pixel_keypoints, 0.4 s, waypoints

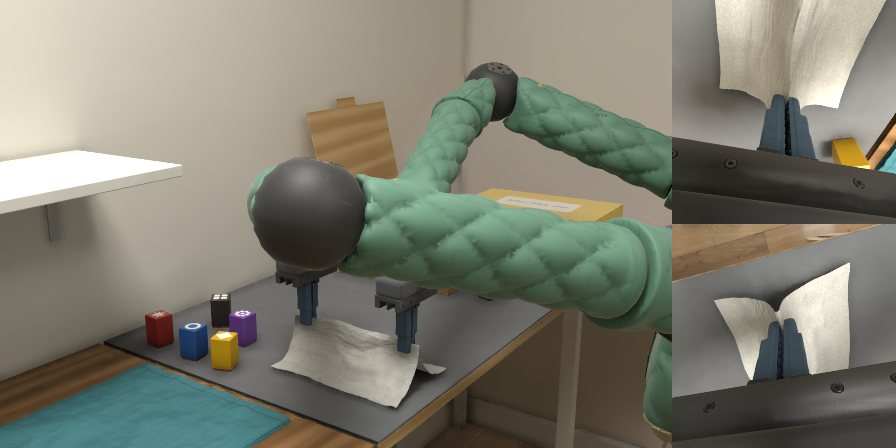R 111 190 1224, 1 97 25, -61 21 -77, 2. L -48 161 1341, 2 97 25, -61 21 -77, 2. Base. Camera 564, -1 -97 -25

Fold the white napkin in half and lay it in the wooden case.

R571521494574627495565634492 L470494495466598494476591497 B500500500
